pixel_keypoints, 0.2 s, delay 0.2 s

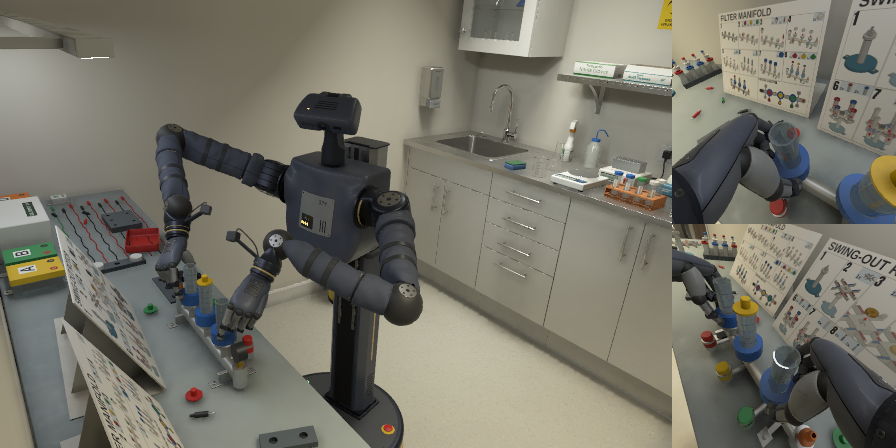R -375 166 1352, 37 91 20, -36 34 -87, 38, tips 15 11 125, 15 85 126, 6 43 73, -10 40 65, -21 39 59. L -250 235 1197, -47 80 38, 12 -37 92, 36, tips 15 -11 125, 15 -81 125, 6 -43 72, -10 -40 65, -22 -39 58. Base. Camera 793, 4 -93 -38

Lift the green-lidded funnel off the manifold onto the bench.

R329518495359573488347586493t500505500i500492500m500500501r500500502l500500501 L415578491391628484386642497t500493499i500509499m500500499r500500499l501500499 B500500500
